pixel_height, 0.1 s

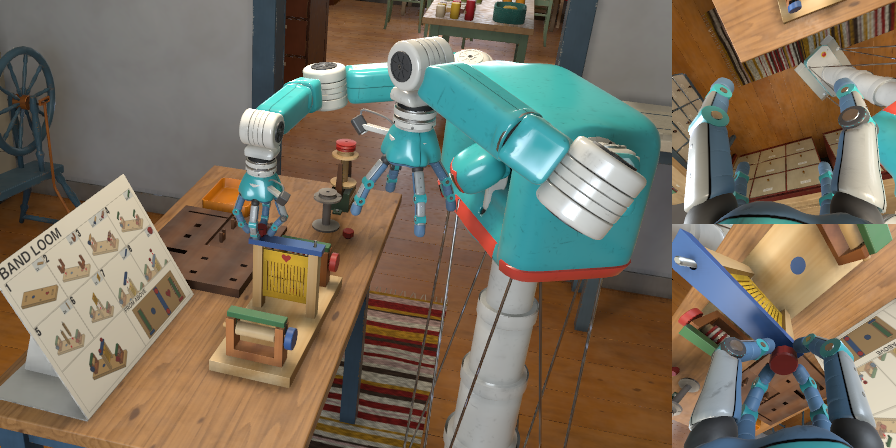R -109 713 1349, -1 100 0, -98 -1 19, 32, tips 0 -22 122, 22 0 122, 0 23 122, -23 0 123. L 130 482 1010, 0 100 0, -22 0 98, 126, tips 0 73 123, 73 0 123, 0 -73 123, -73 0 123. Base. Camera 915, 3 46 89, 100 -6 0

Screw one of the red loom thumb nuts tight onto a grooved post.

R259228203501447500503t500499500i502500501m500502501r500500500 L403205433 B500500500
